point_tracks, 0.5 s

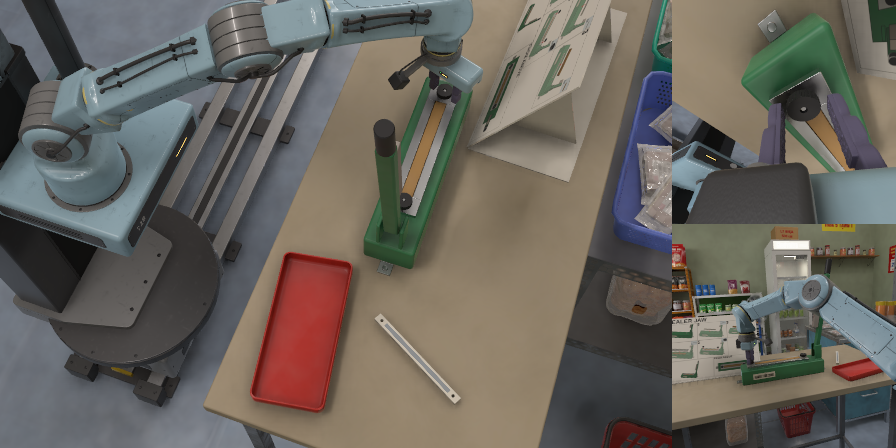R 180 -251 1515, 3 46 89, 76 57 -32, 37. Base. Camera 1329, -3 -46 -89
0: (441.2, 39.1, 1.408)
1: (423.3, 74.5, 1.524)
2: (448.8, 91.1, 1.506)
base: (0.000, 0.000, 0.000)

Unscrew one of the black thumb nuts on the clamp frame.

0: (451.9, 36.3, 1.411)
1: (448.7, 67.5, 1.530)
2: (443.0, 93.0, 1.505)
